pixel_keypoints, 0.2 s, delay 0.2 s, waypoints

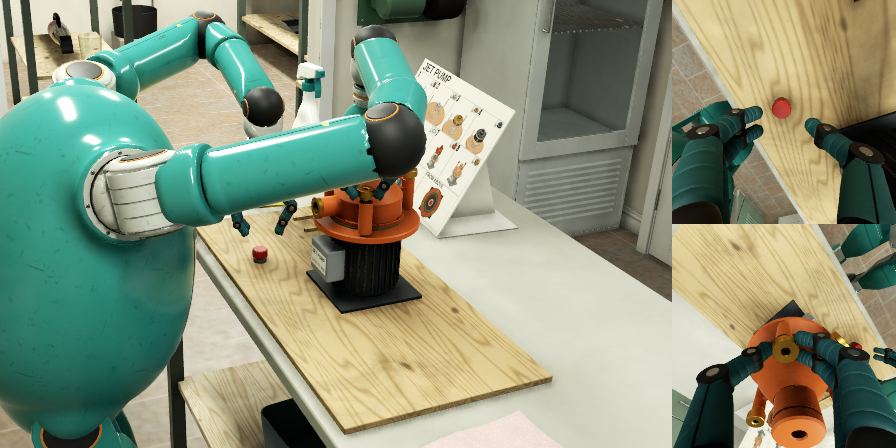R 51 -57 1516, -4 91 41, -97 -13 19, 23, tips 0 -20 145, 12 19 146, -12 20 146. L -138 5 1729, -4 91 42, 100 4 1, 46, tips 0 32 145, 12 -31 147, -12 -31 147. Base. Camera 813, 4 -91 -42

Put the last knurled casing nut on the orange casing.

R532351487544442508514452491t500493500i500506500m500505500 L426414500444503500406501500t500500500i500499500m500500500 B500500500
